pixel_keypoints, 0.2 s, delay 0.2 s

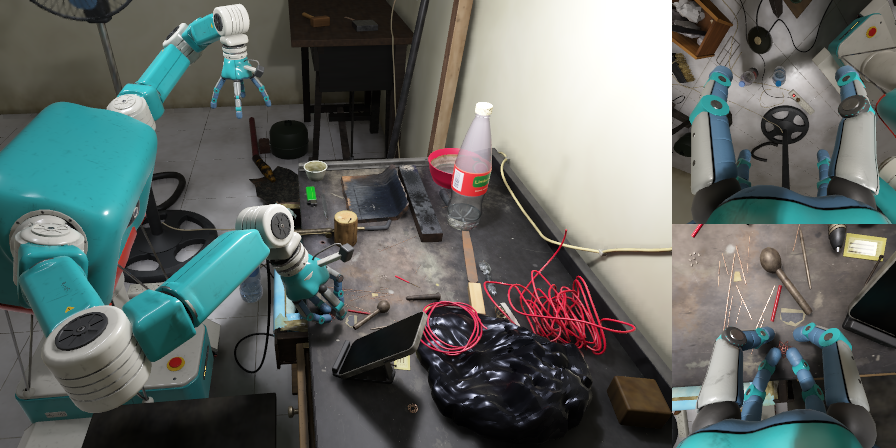R -10 154 858, 47 70 53, -61 70 -38, 23, tips 0 -23 123, 23 0 123, 0 13 124, -13 0 124. L -257 -326 1301, 0 81 59, 10 58 -81, 126, tips 0 73 123, 73 0 123, 0 -73 123, -73 0 123. Camera 647, 0 -81 -59

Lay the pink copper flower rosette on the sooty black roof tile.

R460523470502582471488606473t500500499i500500500m500496499r504500499 L400253500
